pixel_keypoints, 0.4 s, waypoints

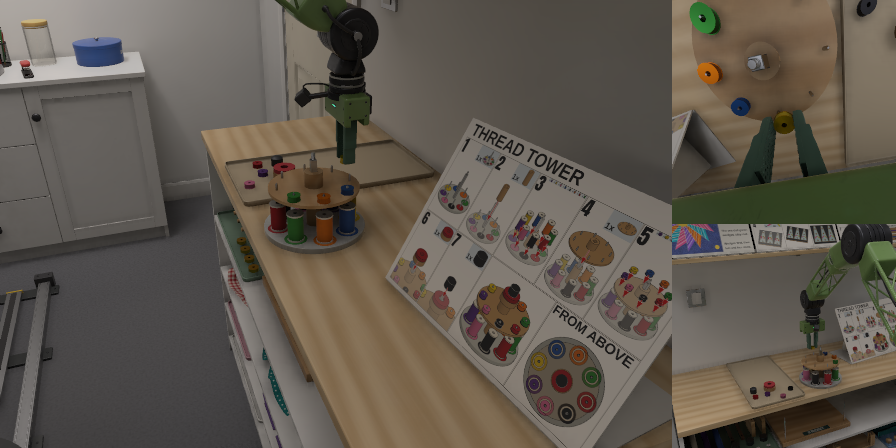R 19 -121 1087, 0 87 48, -35 -46 82, 24. Base. Camera 1369, 0 -88 -48

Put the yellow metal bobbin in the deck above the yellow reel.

R514324498515417507511412489 B500499500
